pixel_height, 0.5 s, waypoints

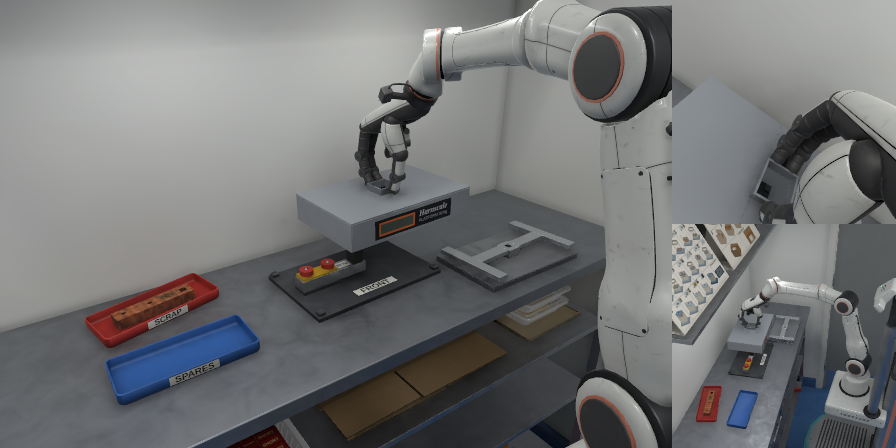R 89 336 990, 0 100 1, -55 -1 83, 44, tips 21 33 176, 34 98 178, 9 99 178, -14 60 79, -31 59 72. Base. Camera 531, -1 40 92, 100 3 0

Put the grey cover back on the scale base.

R353193190499499500486t502525494i499487497m500488496r500500500l501500500 B500500500
